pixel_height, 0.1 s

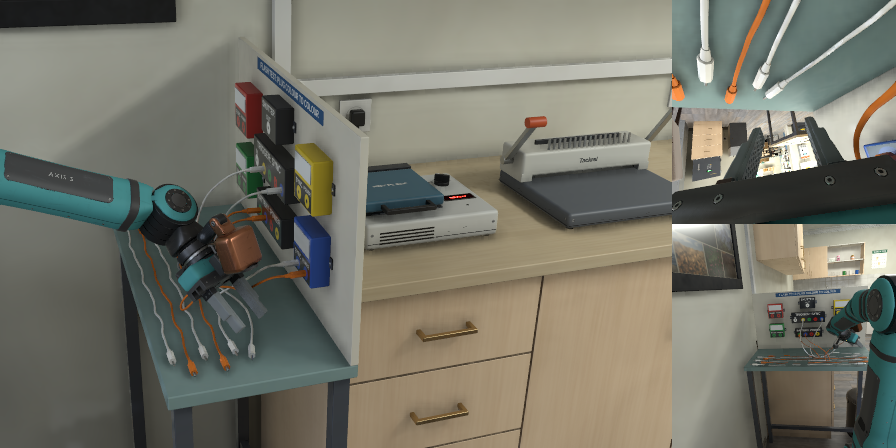R -125 729 1274, 65 64 -41, 53 0 85, 51. Base. Camera 797, 1 40 92, 100 -3 0

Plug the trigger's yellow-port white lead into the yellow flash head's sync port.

R249329044500501500490 B500500500
